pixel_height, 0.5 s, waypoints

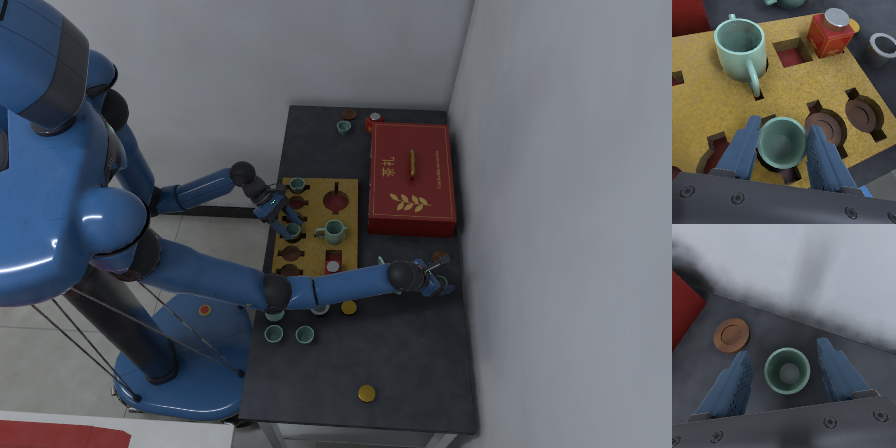R 293 1255 670, 62 71 34, 47 0 -88, 67. L -140 1243 835, 60 71 -37, -53 0 -85, 49. Base. Camera 1313, 0 82 57, 100 1 0

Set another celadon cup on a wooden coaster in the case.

R439281039500501500500 L292231056500500500490 B500500500
